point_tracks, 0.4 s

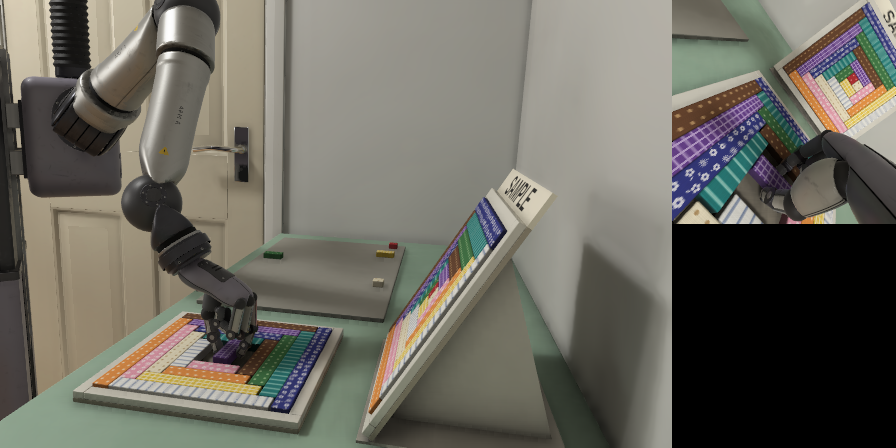R -132 154 655, -4 99 14, 98 7 -20, 8, tips 13 25 105, 13 53 105, 6 38 52, -9 36 47. Base. Camera 302, 3 -98 -19
0: (229.9, 251.8, 0.638)
1: (218.5, 345.0, 0.658)
2: (239.1, 347.7, 0.652)
3: (0.013, 0.025, 0.105)
4: (0.013, 0.053, 0.105)
5: (0.006, 0.038, 0.052)
6: (-0.009, 0.036, 0.047)
base: (0.000, 0.000, 0.000)

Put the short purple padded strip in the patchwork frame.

0: (216.1, 253.1, 0.636)
1: (216.8, 346.4, 0.660)
2: (240.1, 346.5, 0.653)
3: (0.012, 0.022, 0.105)
4: (0.013, 0.056, 0.105)
